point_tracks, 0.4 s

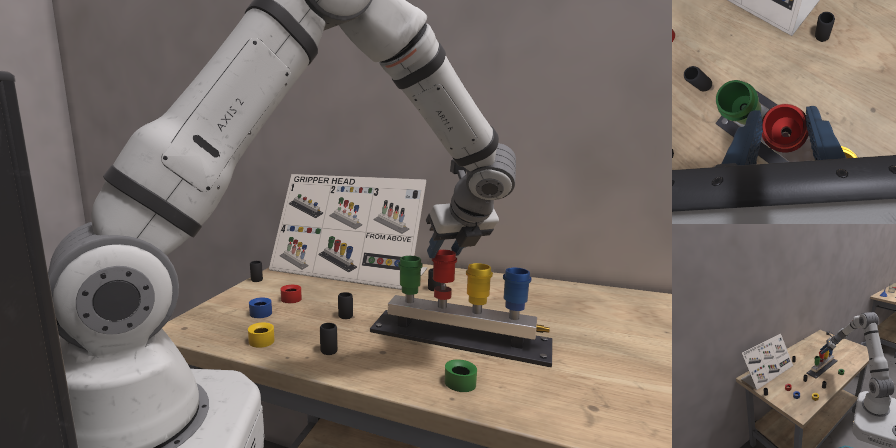R 211 50 877, -13 59 80, 97 -8 22, 41. Camera 432, -2 -97 -23
0: (466.0, 211.2, 0.781)
1: (429.1, 250.2, 0.870)
2: (457.9, 247.2, 0.883)

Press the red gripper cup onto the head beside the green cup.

0: (465.4, 220.9, 0.782)
1: (430.8, 258.7, 0.872)
2: (455.1, 256.1, 0.883)
